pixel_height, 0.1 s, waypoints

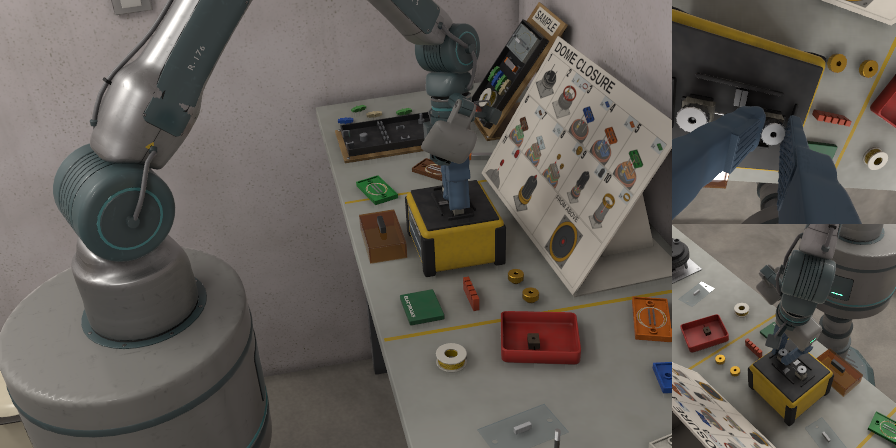R 130 687 1126, 2 98 -21, 12 -21 -97, 18. Camera 806, -6 53 84, 99 10 0

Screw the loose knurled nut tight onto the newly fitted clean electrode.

R455200119500565500482
